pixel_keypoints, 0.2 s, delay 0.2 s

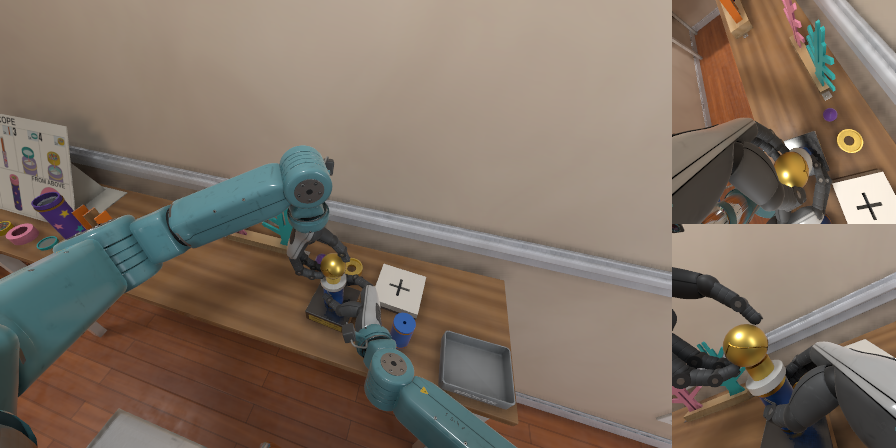R -1 144 639, -73 -14 66, 61 -57 56, 35, tips 16 23 124, 20 73 125, 5 73 125. L -9 77 577, 60 56 57, 80 -43 -42, 49, tips 14 -16 125, 21 -80 126, 4 -79 126. Base. Camera 1422, 0 -70 -71

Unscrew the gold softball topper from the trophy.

R544626504493608510504589498t502535487i500473491m500488496 L453503510510546494480565507t501505500i500497500m500497499 B500500500
